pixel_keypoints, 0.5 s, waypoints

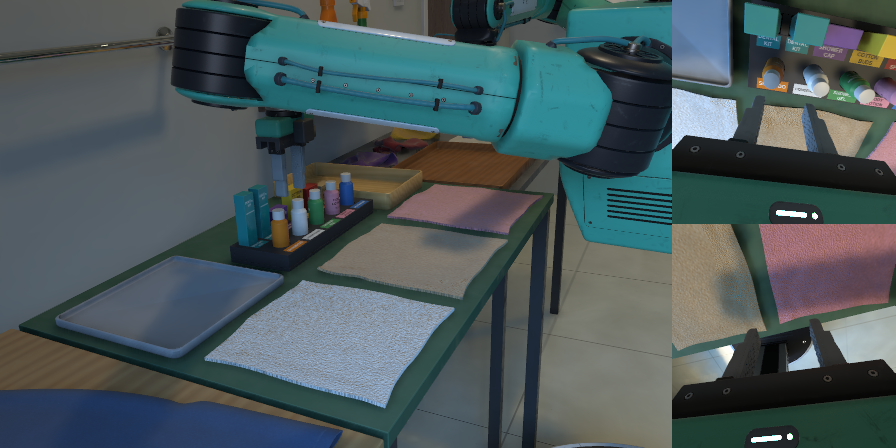R 257 -177 1156, 6 94 34, 55 -31 77, 56. L -77 -66 1068, 5 94 33, 49 -31 82, 43. Base. Camera 1173, -6 -94 -33

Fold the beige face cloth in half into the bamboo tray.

R637316401628432401644416408 L504339525517435523499448525 B500500500
